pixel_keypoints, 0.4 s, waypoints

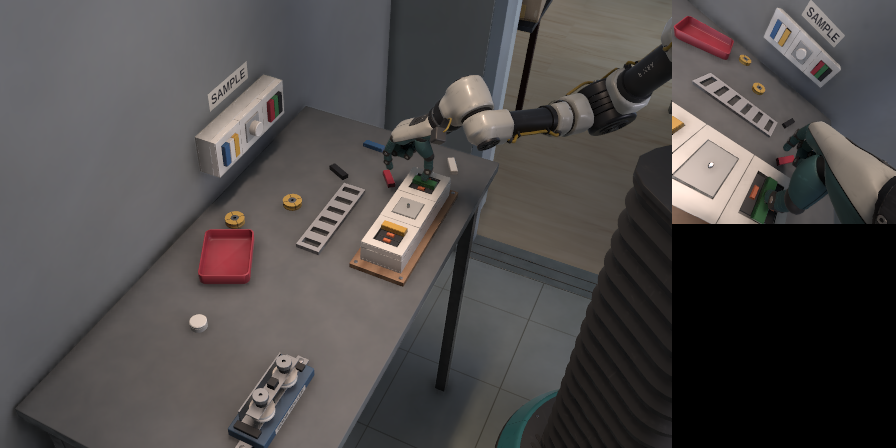R 146 -112 1529, 0 73 68, -89 -31 33, 42, tips 15 7 124, 15 85 126, 7 44 74, -10 40 64, -21 39 58. Base. Camera 1042, 0 -73 -68

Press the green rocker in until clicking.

R575356509583432510559420508t500502501i500500500m500500501r500500503l500500502 B500500500
